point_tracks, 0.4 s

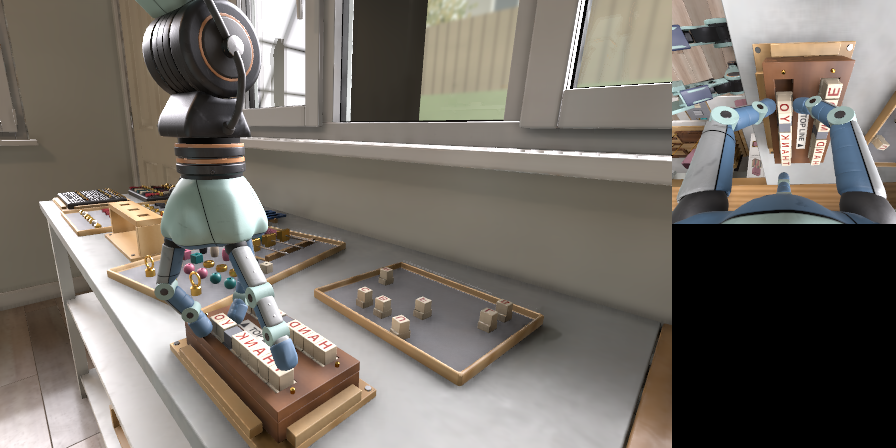R -115 99 363, -1 97 25, 98 -4 21, 86, tips 0 -20 147, 18 10 147, -97 56 127. Base. Camera 1003, 2 -97 -25
0: (214.1, 204.9, 0.333)
1: (167.8, 324.9, 0.352)
2: (275.3, 314.5, 0.374)
3: (0.000, -0.020, 0.147)
4: (0.018, 0.010, 0.147)
5: (-0.097, 0.056, 0.127)
base: (0.000, 0.000, 0.000)

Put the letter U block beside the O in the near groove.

0: (215.3, 190.2, 0.330)
1: (168.1, 312.2, 0.349)
2: (277.3, 302.3, 0.371)
3: (0.000, -0.021, 0.147)
5: (-0.098, 0.056, 0.126)
